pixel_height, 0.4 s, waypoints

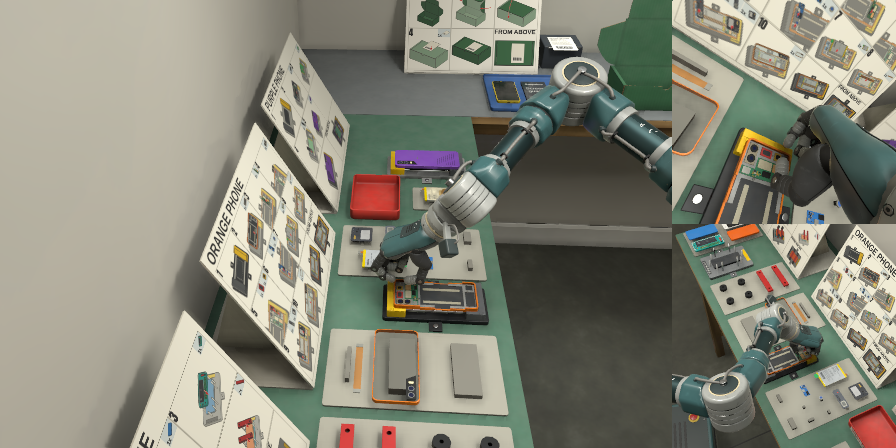R 104 796 902, 1 100 3, -97 0 24, 6, tips 17 32 106, 18 62 108, 6 44 74, -10 40 65, -21 39 59. Base. Camera 833, -1 59 81, 100 2 0

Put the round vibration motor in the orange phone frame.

R414233030504482501502t500498500i500501500m500500500r500500500l500500500 B500500500
